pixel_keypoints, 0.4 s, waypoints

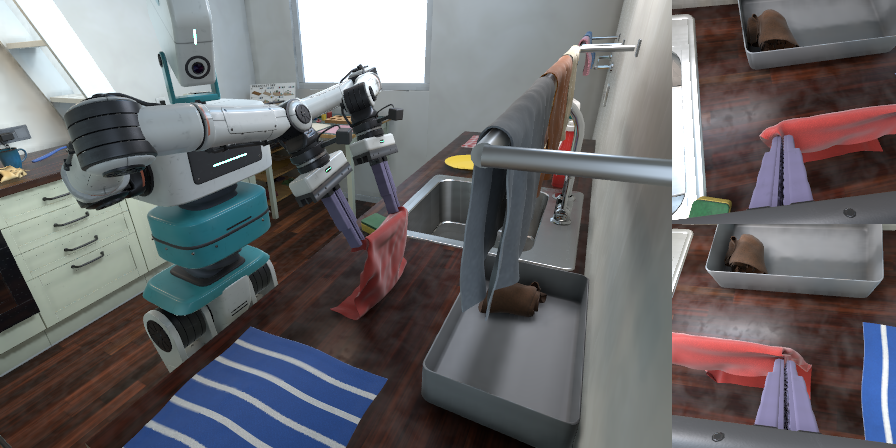R 39 31 774, 47 83 29, -51 52 -68, 2. L 133 -39 909, 32 94 10, -57 28 -78, 2. Base. Camera 1444, -6 -90 -44

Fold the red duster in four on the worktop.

R511473484538547489535554494 L558422490571497498573495492 B500500500
